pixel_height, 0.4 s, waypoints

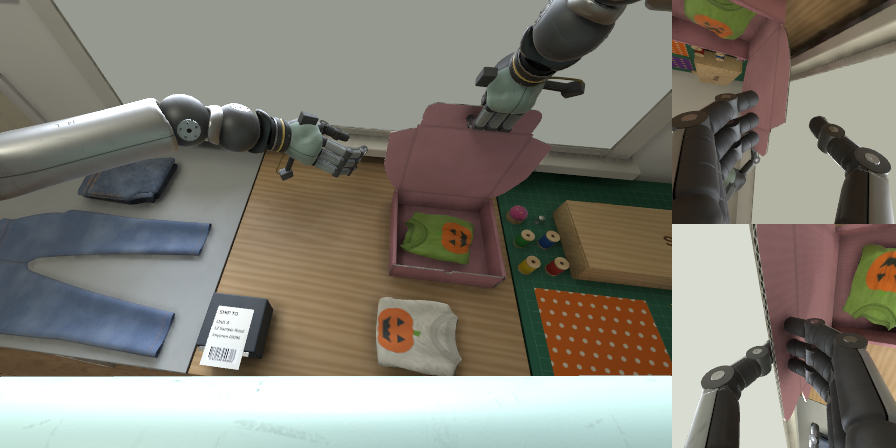R 285 376 492, 5 88 47, -13 47 -87, 3, tips 0 -11 143, 23 9 146, 0 10 146, -23 10 146. L 27 450 478, 82 47 31, -36 1 93, 50, tips 0 35 145, 23 -33 147, 0 -33 147, -23 -33 147. Base. Head 0 57. Camera 704, 0 84 54, 100 0 0

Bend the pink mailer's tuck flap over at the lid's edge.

R484114326508499499497t500507498i500497499m500498499r500497498 L348146254500500500501t500500500i500500500m500500500r500500500 B500500500
